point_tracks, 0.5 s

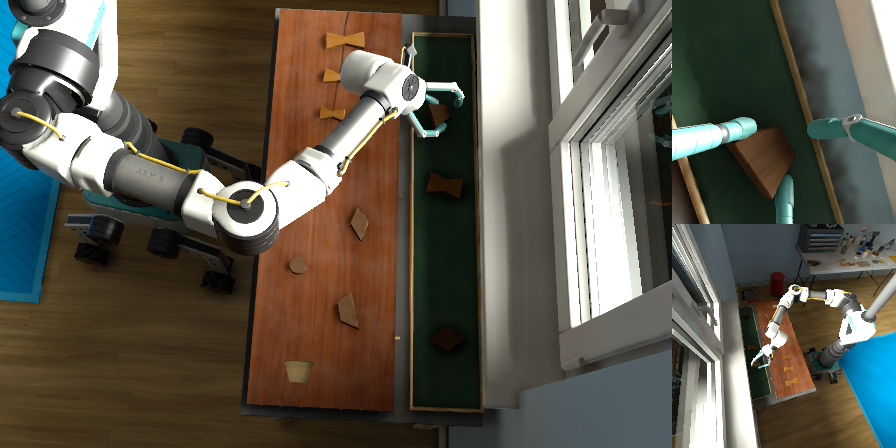R 232 -242 1465, 61 9 79, 59 61 -52, 48, tips 0 -32 200, 25 14 199, -27 16 200. Base. Camera 1377, 0 -31 -95
0: (414.8, 96.1, 1.370)
1: (433.2, 101.0, 1.483)
2: (454.8, 117.9, 1.447)
3: (0.000, -0.032, 0.200)
4: (0.025, 0.014, 0.199)
5: (-0.027, 0.016, 0.200)
base: (0.000, 0.000, 0.000)

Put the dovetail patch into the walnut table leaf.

0: (381.4, 123.0, 1.321)
1: (408.9, 135.3, 1.426)
2: (421.1, 156.4, 1.390)
3: (0.000, -0.028, 0.199)
4: (0.024, 0.013, 0.199)
5: (-0.025, 0.012, 0.199)
